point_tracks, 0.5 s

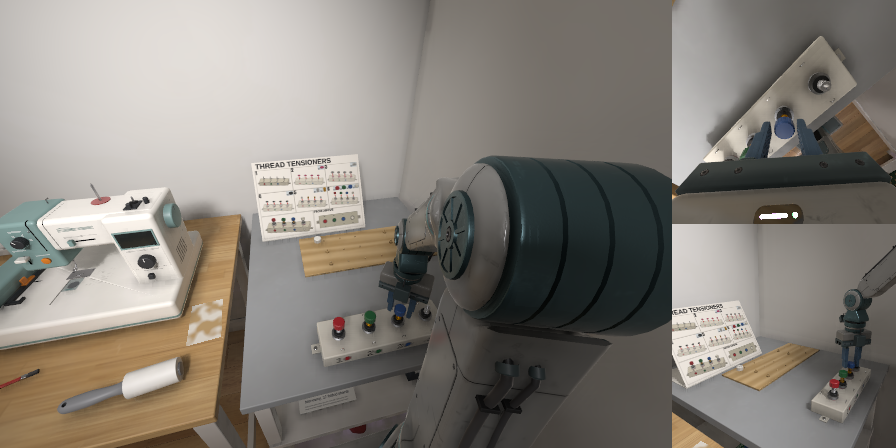R 158 209 635, 0 82 57, 89 25 -37, 36. Base. Camera 633, 0 -82 -57
0: (406.7, 273.1, 0.567)
1: (388.0, 303.5, 0.646)
2: (410.4, 312.0, 0.625)
base: (0.000, 0.000, 0.000)

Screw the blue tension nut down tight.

0: (406.7, 273.2, 0.566)
1: (395.0, 306.7, 0.638)
2: (403.3, 309.0, 0.632)
